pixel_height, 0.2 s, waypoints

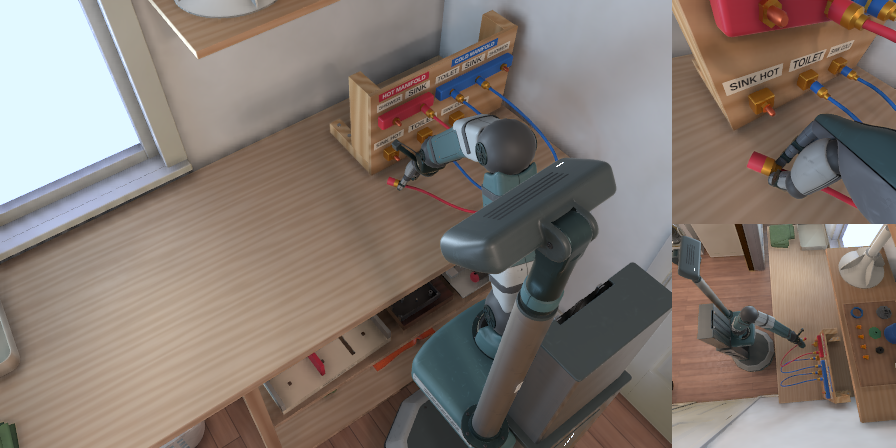R 115 1210 1061, -51 86 -7, 46 34 82, 0, tips 14 35 124, 16 56 125, 7 45 64. Base. Camera 1273, -4 79 61, 100 5 0

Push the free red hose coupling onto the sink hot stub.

R415174075485532506499t505532485i507469484m500500500 B500500500
